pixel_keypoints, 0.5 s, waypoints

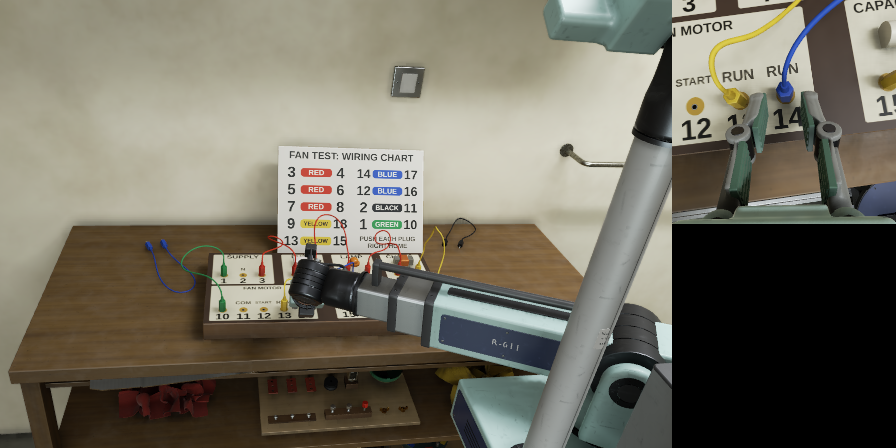R -71 178 1318, -10 30 95, 99 5 9, 28. Base. Camera 884, 9 -87 -49

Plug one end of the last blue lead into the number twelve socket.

R474549411453577412476576418
